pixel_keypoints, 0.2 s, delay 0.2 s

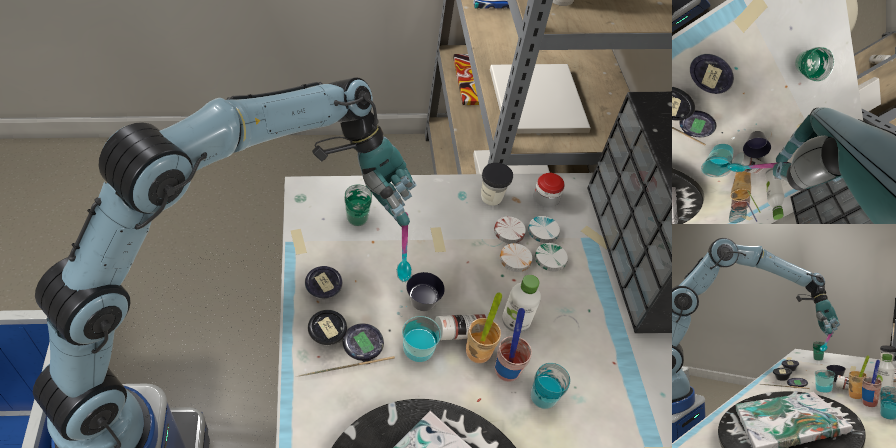R 132 -11 1408, 51 84 -17, 7 16 98, 0, tips 18 48 148, 19 63 149, 8 53 75, -12 51 66, -26 50 61. Camera 2026, 0 -63 -78

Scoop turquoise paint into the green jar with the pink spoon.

R570461457591547463592547467t501507498i501493498m500500500r500500500l501500500
